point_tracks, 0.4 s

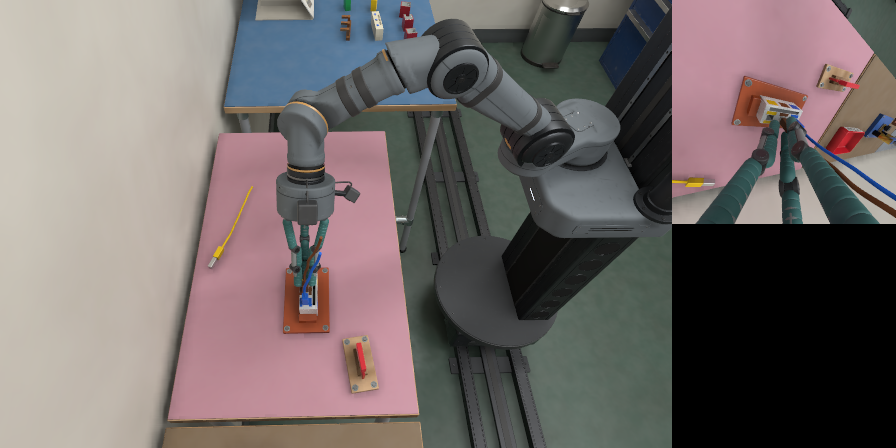R -59 100 818, -4 90 44, 91 21 -35, 14. Base. Camera 811, 0 -56 -83
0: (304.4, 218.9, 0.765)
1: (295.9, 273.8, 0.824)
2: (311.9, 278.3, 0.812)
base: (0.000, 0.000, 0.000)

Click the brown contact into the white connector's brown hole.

0: (305.1, 224.6, 0.779)
1: (299.7, 279.1, 0.835)
2: (309.2, 281.8, 0.828)
base: (0.000, 0.000, 0.001)
